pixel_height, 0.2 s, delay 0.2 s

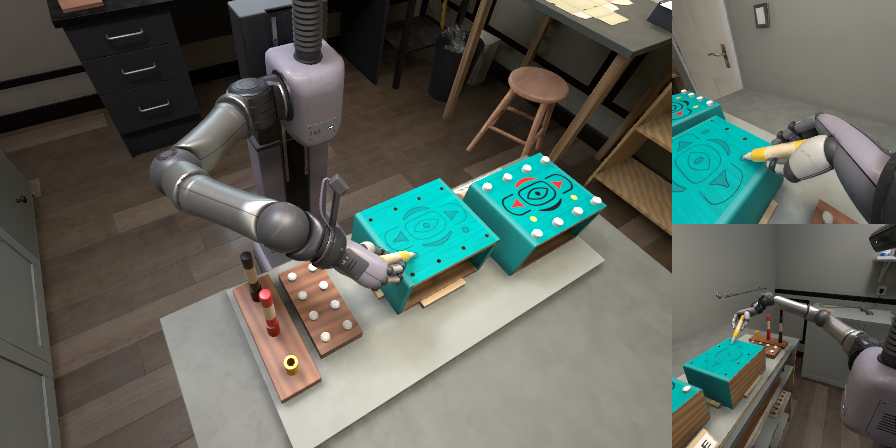R 115 516 313, 57 66 48, 64 1 -77, 11, tips 13 25 104, 20 50 105, 5 47 105, -9 36 47. Base. Camera 708, 4 80 60, 100 -4 0

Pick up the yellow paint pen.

R393262188500500500489t501512496i498491497m500495498r500500500 B500500500
